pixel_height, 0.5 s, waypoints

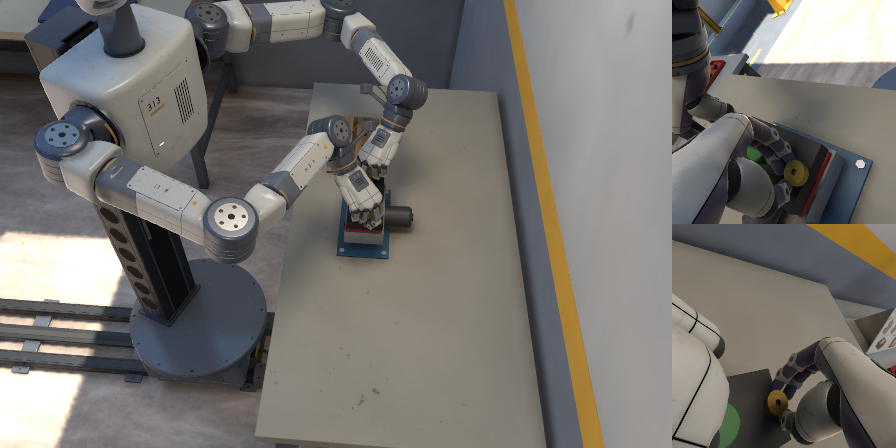R 70 1040 872, 1 100 0, 66 -1 -75, 9, tips 1 35 122, 24 59 125, 6 59 124, -10 42 57, -22 41 51. L 85 1039 1003, 1 100 -1, 63 0 78, 9, tips 7 -38 121, 24 -64 125, 7 -60 124, -10 -41 57, -22 -41 52. Base. Camera 1144, 0 77 63, 100 0 0

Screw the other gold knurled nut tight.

R366214106500500501506t511496502i500506500m500507501r499500505l501499503 L368174104501501500498t508503502i500500499m499497501r500500501l501500502 B500500500
